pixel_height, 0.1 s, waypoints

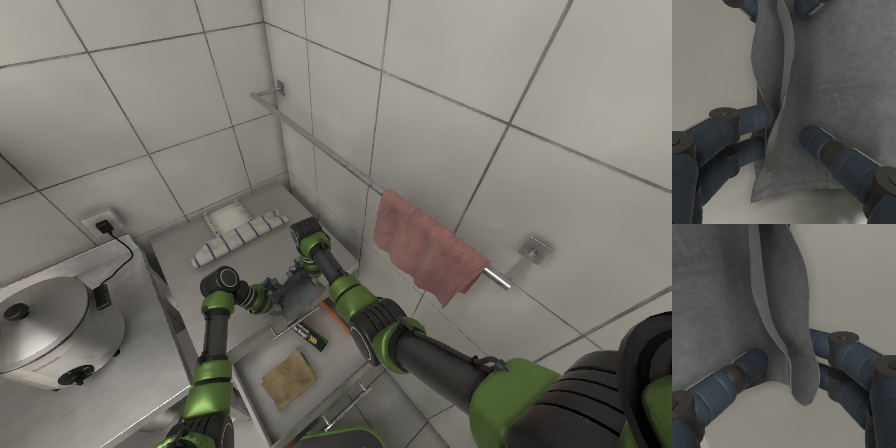R -107 827 510, -28 92 27, -56 -39 73, 20, tips 0 -19 146, 12 18 147, -12 18 147. L -189 828 434, 32 76 57, 58 31 -75, 19, tips 0 18 145, 12 -18 147, -12 -18 147. Base. Head -8 48. Camera 1140, 0 75 67, 100 0 0

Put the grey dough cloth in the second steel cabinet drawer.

R300267315506500505501t500500500i500500500m500501500 L274287312500500500501t500500500i500500500m500500500 B499499500 E499500
